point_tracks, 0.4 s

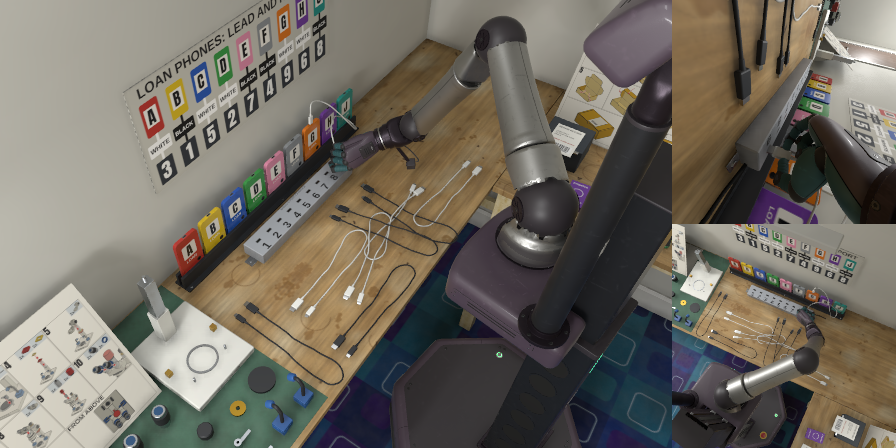R -8 -178 1608, -72 -9 69, -56 67 -49, 4, tips 17 33 106, 19 59 108, 7 45 63, -10 43 56, -22 42 51. Base. Camera 1168, 0 -65 -76
0: (366.0, 156.7, 1.525)
1: (334.6, 153.3, 1.614)
2: (329.5, 158.8, 1.602)
3: (0.017, 0.033, 0.106)
4: (0.019, 0.059, 0.108)
5: (0.007, 0.045, 0.063)
6: (-0.010, 0.043, 0.056)
7: (-0.022, 0.042, 0.051)
base: (0.000, 0.000, 0.000)

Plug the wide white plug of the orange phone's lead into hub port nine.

0: (365.3, 156.0, 1.520)
1: (333.3, 152.8, 1.608)
2: (329.3, 157.9, 1.599)
3: (0.018, 0.040, 0.103)
4: (0.020, 0.051, 0.104)
5: (0.007, 0.046, 0.063)
6: (-0.010, 0.044, 0.056)
7: (-0.021, 0.041, 0.052)
